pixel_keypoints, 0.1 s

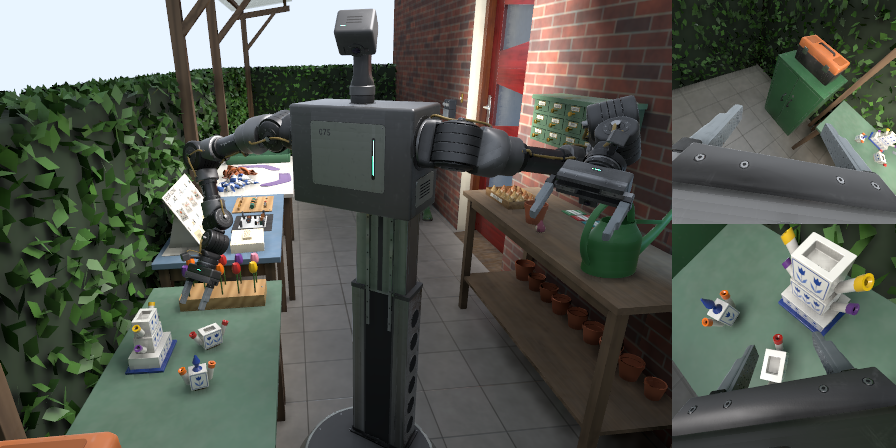R -463 256 1417, -29 94 -20, -86 -16 49, 76. L 406 -6 763, -61 71 -33, -71 -32 62, 110. Base. Camera 890, -2 -94 -35

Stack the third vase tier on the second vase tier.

R385570506378629508362615516 L759424500 B500500500
